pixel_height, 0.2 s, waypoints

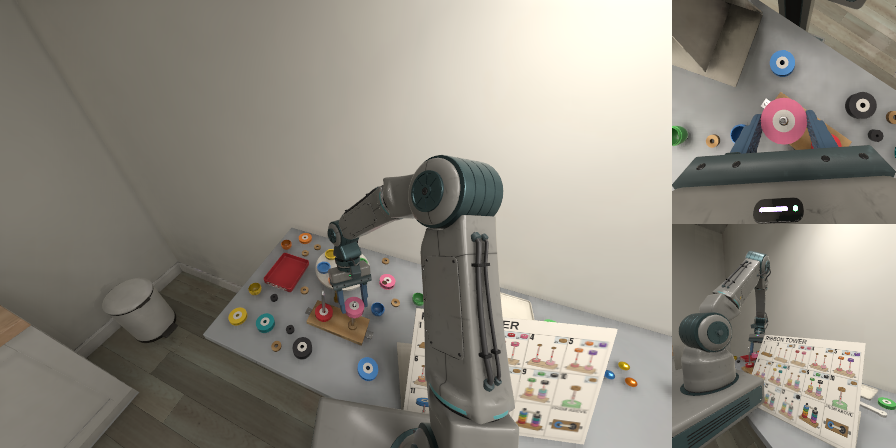R 52 647 396, 14 89 -44, -95 0 -30, 57. Base. Camera 780, 0 65 76, 100 0 0

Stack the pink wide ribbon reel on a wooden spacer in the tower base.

R352310099500500500490 B500500500
